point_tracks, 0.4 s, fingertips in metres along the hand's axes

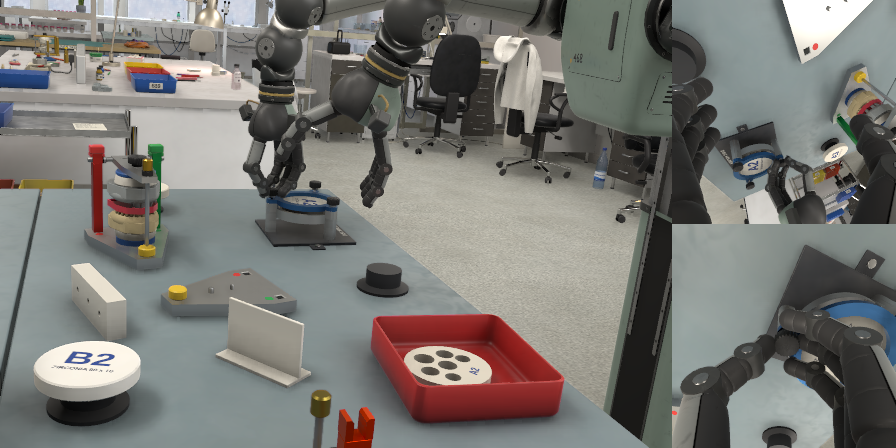R -111 -63 1278, -8 96 28, 70 -15 70, 16, tips 0 -15 144, 23 6 143, 0 18 147, -23 6 143. L -10 -73 1012, -46 79 40, -89 -39 -25, 112, tips 0 66 145, 23 -64 147, 0 -64 147, -23 -64 146. Base. Camera 1241, 8 -96 -27
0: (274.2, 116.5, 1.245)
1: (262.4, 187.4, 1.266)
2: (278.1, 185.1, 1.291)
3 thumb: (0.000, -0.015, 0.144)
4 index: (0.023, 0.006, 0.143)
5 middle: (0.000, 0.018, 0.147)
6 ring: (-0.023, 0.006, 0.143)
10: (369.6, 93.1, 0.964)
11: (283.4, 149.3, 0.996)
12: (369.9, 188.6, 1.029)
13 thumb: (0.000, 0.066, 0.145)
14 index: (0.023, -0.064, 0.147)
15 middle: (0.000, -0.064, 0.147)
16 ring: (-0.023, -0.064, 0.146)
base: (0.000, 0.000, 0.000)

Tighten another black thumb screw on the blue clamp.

0: (275.1, 116.3, 1.247)
1: (264.9, 185.3, 1.281)
2: (276.9, 186.6, 1.279)
3 thumb: (0.000, -0.008, 0.141)
4 index: (0.023, 0.010, 0.144)
5 middle: (0.000, 0.009, 0.144)
6 ring: (-0.023, 0.009, 0.144)
10: (369.9, 92.9, 0.964)
11: (283.7, 149.1, 0.996)
12: (370.2, 188.4, 1.029)
15 middle: (0.000, -0.065, 0.147)
